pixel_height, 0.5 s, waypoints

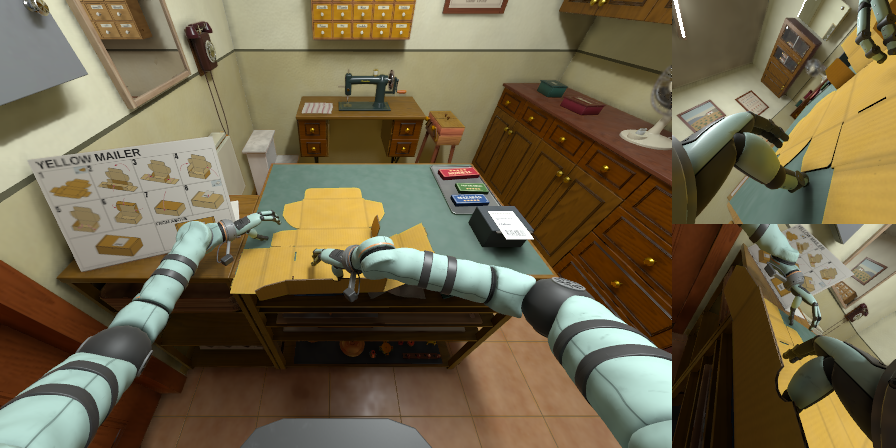R -22 541 368, -15 98 12, -76 -19 62, 81, tips 12 -11 103, 18 85 105, 3 90 105. L -199 534 518, 48 79 39, -60 61 -51, 49, tips 13 -9 105, 18 -71 106, 3 -70 105. Base. Head 0 40. Camera 565, 0 70 71, 100 0 0

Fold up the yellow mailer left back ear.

R326273018506500508499t500500500i500503499m500500500 L270229032500500500504t500503499i500500500m500498500 B500500500 E501500
